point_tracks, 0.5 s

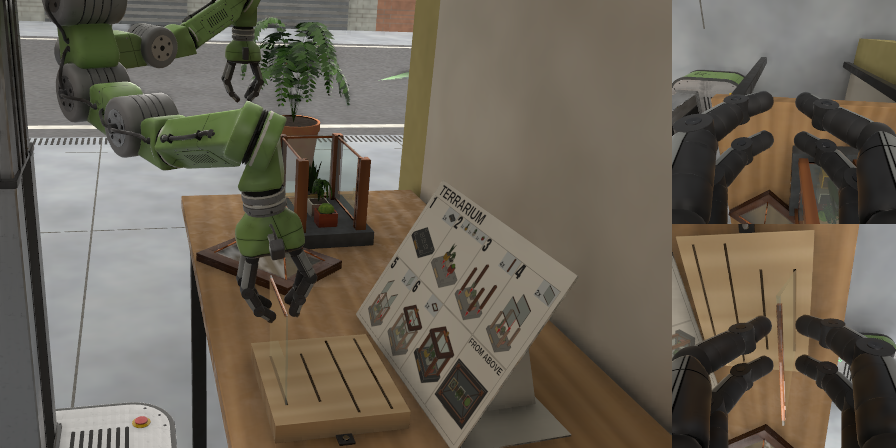R -81 116 1090, 10 91 39, -96 19 -19, 18, tips 19 -17 147, 18 17 147, -18 17 147, -18 -17 146. L -254 -348 2048, -6 93 36, 96 -5 28, 16, tips 18 16 146, 18 -16 146, -18 -16 147, -18 17 147. Base. Camera 672, 6 -93 -36
0: (267.6, 227.5, 1.043)
1: (291.5, 300.6, 1.094)
2: (265.9, 306.1, 1.087)
3: (0.019, -0.017, 0.147)
4: (0.018, 0.017, 0.147)
5: (-0.018, 0.017, 0.147)
6: (-0.018, -0.017, 0.146)
10: (242.0, 49.6, 2.005)
11: (247.9, 94.6, 2.053)
12: (234.6, 94.5, 2.043)
13: (0.018, 0.016, 0.146)
14: (0.018, -0.016, 0.146)
15: (-0.018, -0.016, 0.147)
16: (-0.018, 0.017, 0.147)
base: (0.000, 0.000, 0.000)

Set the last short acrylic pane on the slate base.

0: (267.7, 227.3, 1.043)
1: (285.7, 301.8, 1.092)
2: (272.0, 304.7, 1.088)
3: (0.019, -0.007, 0.147)
4: (0.018, 0.007, 0.147)
5: (-0.018, 0.008, 0.147)
6: (-0.018, -0.011, 0.147)
10: (242.0, 49.6, 2.005)
11: (248.0, 94.6, 2.053)
12: (234.6, 94.5, 2.043)
14: (0.018, -0.016, 0.147)
